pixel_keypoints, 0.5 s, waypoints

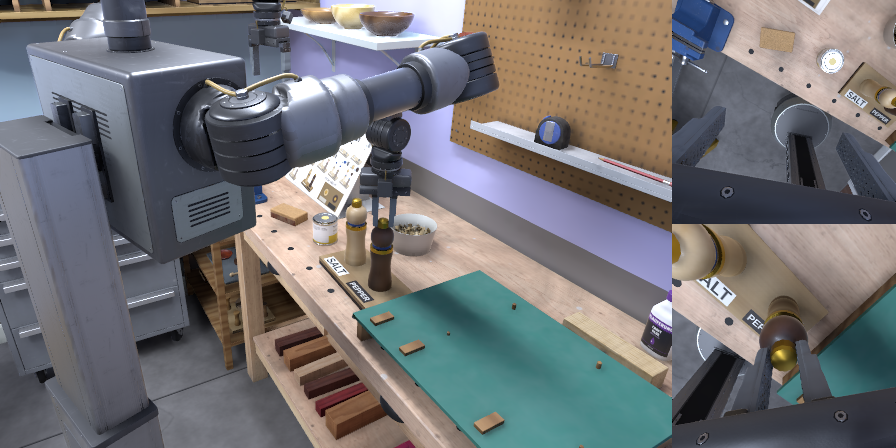R 109 -8 1171, -1 89 45, 99 5 -9, 25. L -172 -395 1340, -1 89 45, 72 32 -61, 110. Base. Camera 725, 1 -89 -45

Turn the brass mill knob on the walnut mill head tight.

R549420500544491505548496495 L432202500 B500500500
